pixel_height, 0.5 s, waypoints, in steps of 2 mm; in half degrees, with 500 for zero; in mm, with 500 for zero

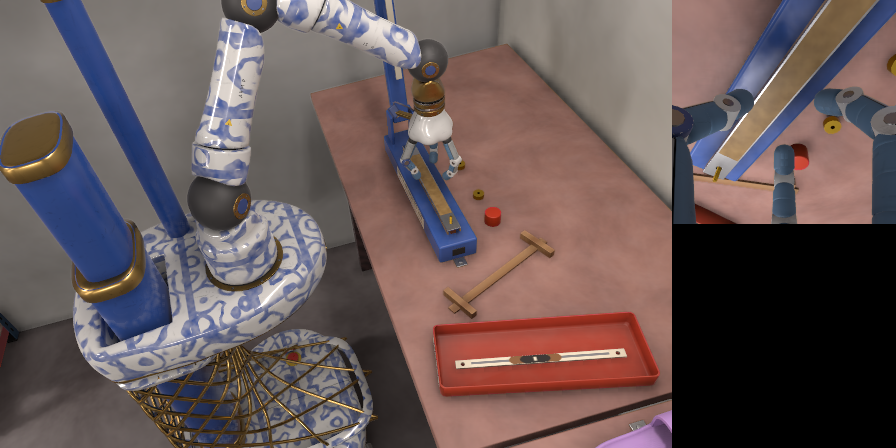R 91 777 905, 1 100 -1, 95 0 32, 53, tips 0 -34 147, 30 17 147, -30 18 147. Camera 1662, -10 71 70, 99 15 0

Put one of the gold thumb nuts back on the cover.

R447144447500435501499t500500500i500500500m500500500
